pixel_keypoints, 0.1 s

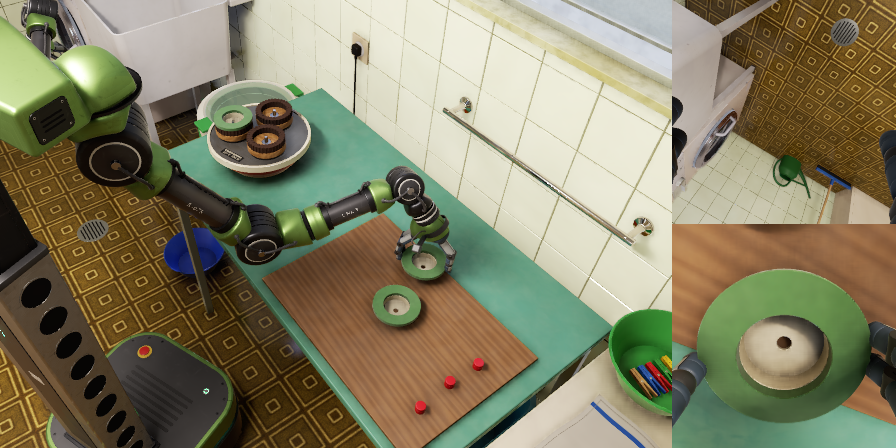R 218 87 1439, 0 68 73, -91 -30 28, 103, tips 0 -60 146, 12 60 147, -12 60 147. L -904 -497 1866, -11 26 96, -55 79 -28, 126, tips 0 75 145, 12 -74 147, -12 -74 147. Base. Camera 1981, 0 -68 -73

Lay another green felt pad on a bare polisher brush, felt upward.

R593488483610549486567529483t500517502i500486501m500485501 L204236500202291500233242500 B500500500
